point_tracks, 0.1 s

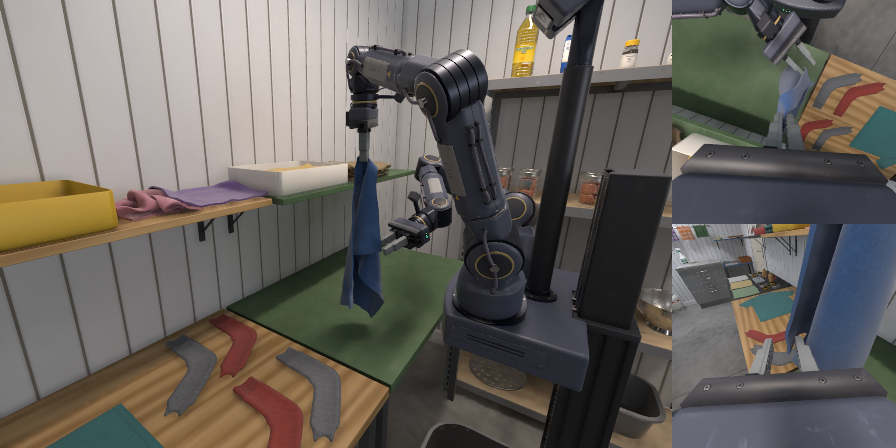R 123 63 847, -81 43 -40, -53 -23 82, 31. L 74 -178 844, 3 94 34, -34 33 -88, 5. Base. Camera 585, 1 -96 -27
0: (413.7, 227.2, 0.896)
1: (387.8, 249.7, 0.827)
2: (375.3, 244.0, 0.868)
10: (363.5, 107.0, 0.803)
11: (362.0, 156.2, 0.833)
12: (364.5, 154.8, 0.855)
base: (0.000, 0.000, 0.000)

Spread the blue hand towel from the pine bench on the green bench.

0: (412.9, 227.4, 0.899)
1: (384.8, 248.6, 0.836)
2: (376.8, 245.0, 0.863)
10: (363.5, 106.9, 0.803)
11: (362.2, 156.0, 0.835)
12: (364.3, 154.9, 0.853)
